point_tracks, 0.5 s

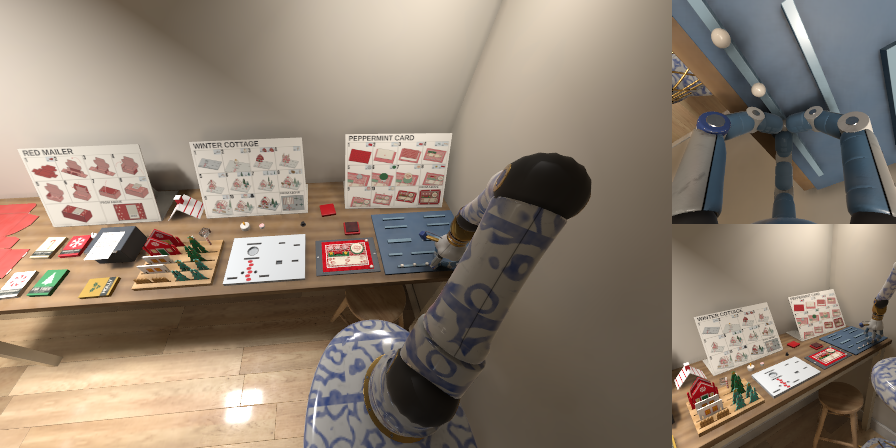R 360 137 818, 0 61 79, 83 -44 35, 6, tips 0 -10 133, 10 5 133, -10 6 133. Base. Head -5 49. Camera 727, 0 -65 -76
0: (451.7, 243.6, 0.724)
1: (435.5, 264.1, 0.814)
2: (440.4, 260.4, 0.823)
3: (0.000, -0.010, 0.133)
4: (0.010, 0.005, 0.133)
5: (-0.010, 0.006, 0.133)
base: (0.000, 0.000, 0.000)
head: (-0.086, 0.858)

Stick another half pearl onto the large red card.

0: (449.7, 239.6, 0.715)
1: (434.2, 260.6, 0.805)
2: (438.1, 257.8, 0.812)
3: (0.000, -0.008, 0.131)
4: (0.006, 0.003, 0.130)
5: (-0.005, 0.004, 0.130)
